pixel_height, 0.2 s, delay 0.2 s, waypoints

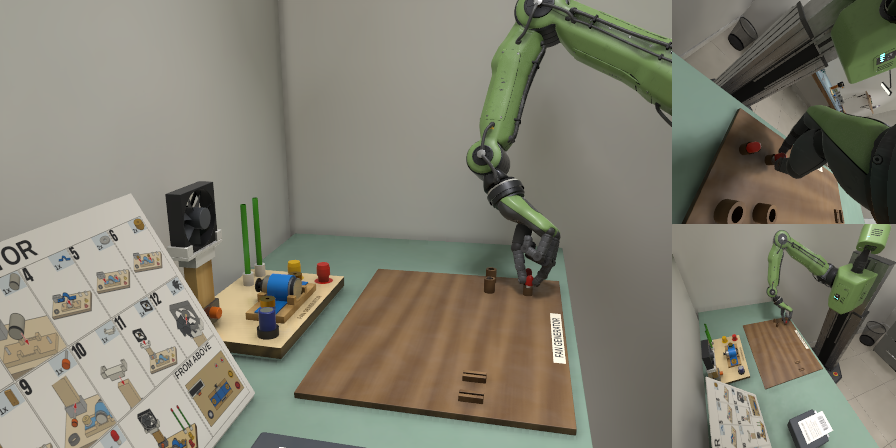R 322 387 1018, -23 91 -34, 83 0 -55, 0, tips 14 37 124, 16 59 125, 6 44 65, -10 41 57. Base. Camera 428, -1 27 96, 100 3 0

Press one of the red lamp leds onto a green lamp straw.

R529272049500489499501t502517494i502484494m500500499r500501499 B500500500
